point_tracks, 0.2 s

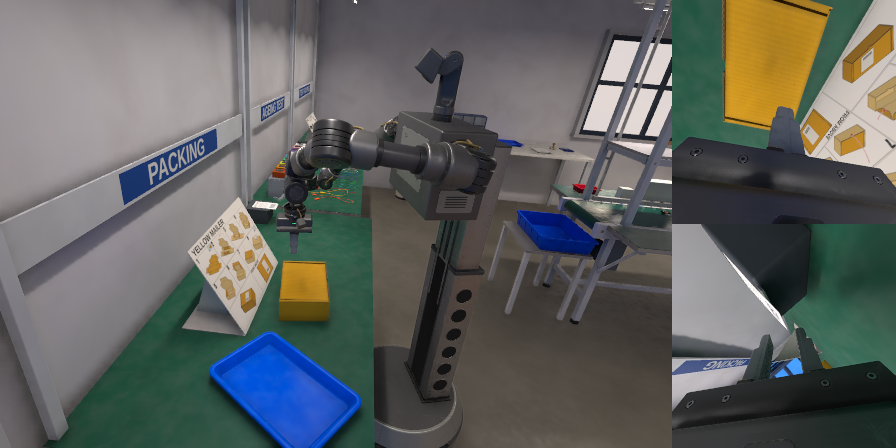R -261 -104 1801, -63 56 -54, 43 83 35, 31. L -138 84 1210, -7 91 42, -99 -3 -11, 0. Base. Camera 774, 8 -90 -42
0: (298.3, 189.2, 1.866)
1: (278.9, 197.2, 1.792)
2: (283.9, 206.1, 1.810)
10: (293.7, 215.0, 1.159)
11: (289.7, 248.5, 1.209)
12: (295.9, 248.6, 1.211)
base: (0.000, 0.000, 0.000)

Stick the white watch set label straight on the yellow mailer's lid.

0: (294.7, 190.0, 1.867)
1: (275.3, 198.4, 1.794)
2: (280.0, 206.6, 1.810)
10: (293.8, 215.0, 1.159)
11: (289.7, 248.5, 1.209)
12: (296.0, 248.6, 1.211)
